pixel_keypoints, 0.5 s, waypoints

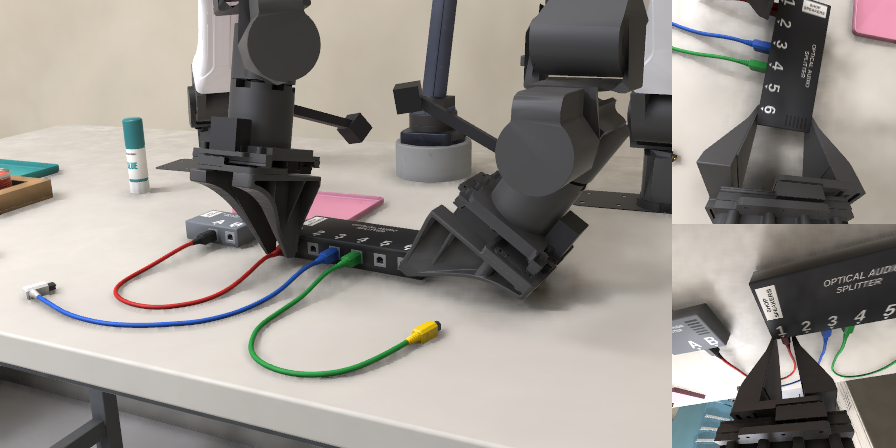R -52 19 758, -8 99 10, 83 13 -54, 20. L 81 25 726, -44 71 54, 53 -28 80, 60. Camera 256, -4 -96 -29

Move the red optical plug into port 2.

R456339500439529493455532507 L662389500605523494571559506
